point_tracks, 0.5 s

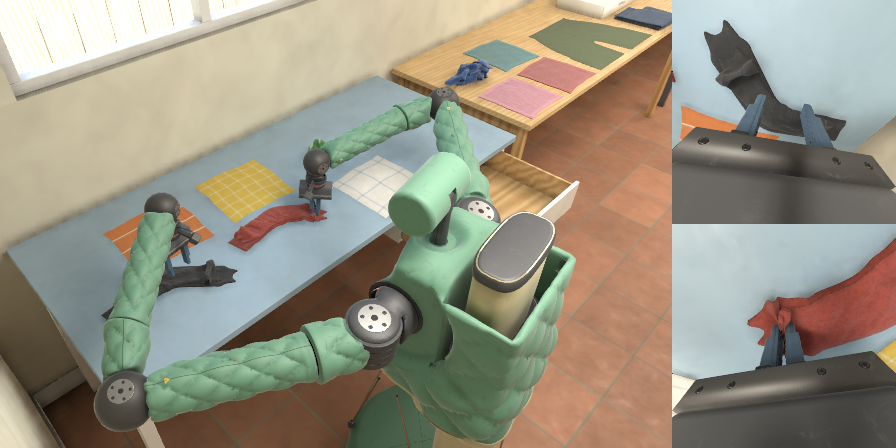R -73 -44 1895, -5 75 66, -100 -6 -1, 7. L -446 118 1539, 1 75 66, -57 55 -61, 50. Base. Camera 2031, -1 -75 -66
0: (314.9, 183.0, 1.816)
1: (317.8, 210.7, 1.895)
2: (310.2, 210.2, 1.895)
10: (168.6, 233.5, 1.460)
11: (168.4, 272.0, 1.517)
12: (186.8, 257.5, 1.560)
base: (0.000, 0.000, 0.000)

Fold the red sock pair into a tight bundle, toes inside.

0: (313.3, 182.8, 1.816)
1: (316.4, 210.6, 1.894)
2: (309.1, 210.2, 1.894)
10: (168.6, 233.5, 1.460)
11: (168.4, 272.1, 1.518)
12: (186.8, 257.5, 1.560)
